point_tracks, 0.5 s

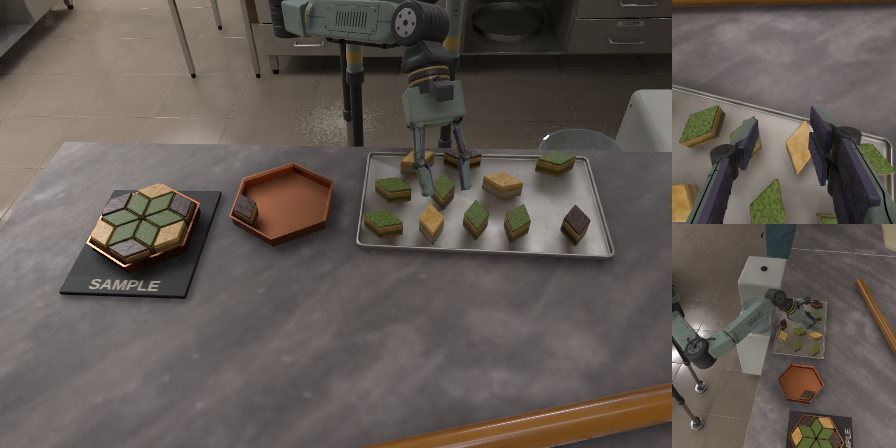R 171 -66 854, 16 99 1, -99 16 -4, 47. Camera 1541, -7 -69 -72
0: (432.2, 104.4, 0.853)
1: (465.8, 177.1, 0.855)
2: (423.6, 184.1, 0.853)

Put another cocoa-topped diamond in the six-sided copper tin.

0: (510.9, 111.4, 0.848)
1: (551.3, 181.6, 0.845)
2: (510.9, 191.4, 0.837)
